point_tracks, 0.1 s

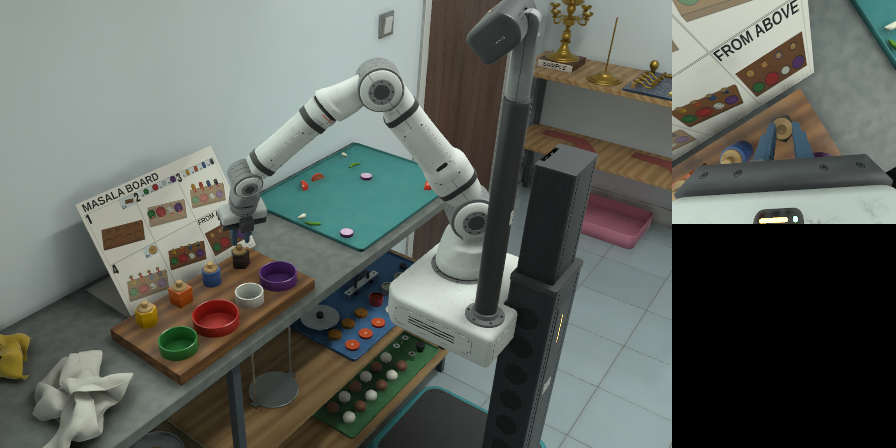R -244 37 1734, -15 64 75, 91 -21 36, 22. Base. Camera 1043, 1 -86 -52
0: (241.8, 206.7, 1.644)
1: (231.5, 239.4, 1.727)
2: (247.3, 235.9, 1.742)
base: (0.000, 0.000, 0.000)

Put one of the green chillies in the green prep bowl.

0: (253.3, 194.9, 1.668)
1: (242.0, 229.6, 1.745)
2: (256.9, 225.4, 1.764)
